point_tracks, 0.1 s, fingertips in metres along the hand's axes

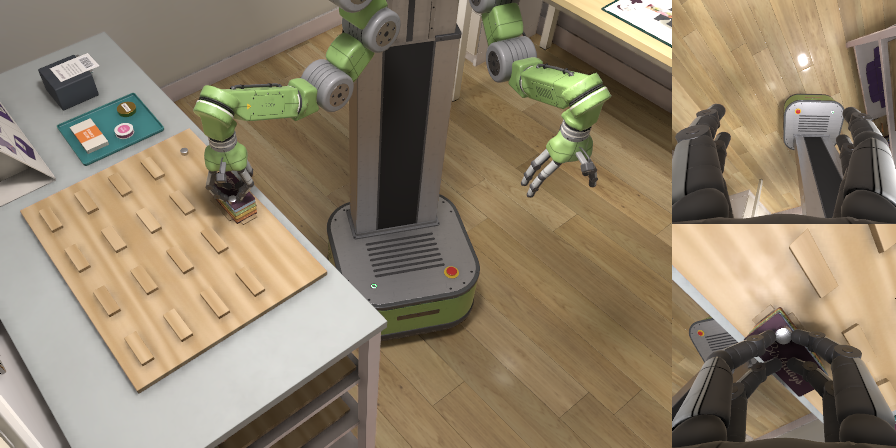R -240 -77 1650, 2 65 76, -100 3 0, 16, tips 18 -16 146, 18 16 146, -18 11 144, -18 -11 145. L 511 -97 1631, 2 65 76, -98 16 -11, 126, tips 18 74 147, 18 -74 147, -18 -74 147, -18 74 147. Base. Camera 1285, -2 -65 -76
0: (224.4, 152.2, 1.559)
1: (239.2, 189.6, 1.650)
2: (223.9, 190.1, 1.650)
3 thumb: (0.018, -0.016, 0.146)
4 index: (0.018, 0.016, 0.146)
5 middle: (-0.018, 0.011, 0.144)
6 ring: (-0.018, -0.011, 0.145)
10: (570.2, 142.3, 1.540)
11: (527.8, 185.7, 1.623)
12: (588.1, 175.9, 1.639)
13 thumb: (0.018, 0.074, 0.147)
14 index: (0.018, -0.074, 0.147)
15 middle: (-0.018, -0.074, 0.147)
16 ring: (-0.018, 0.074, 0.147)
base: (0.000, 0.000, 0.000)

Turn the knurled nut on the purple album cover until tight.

0: (224.5, 152.5, 1.559)
1: (236.1, 190.0, 1.650)
2: (227.4, 190.0, 1.651)
3 thumb: (0.018, -0.012, 0.145)
4 index: (0.017, 0.011, 0.144)
5 middle: (-0.018, 0.011, 0.145)
10: (570.1, 142.3, 1.540)
11: (527.7, 185.8, 1.623)
12: (588.1, 175.9, 1.639)
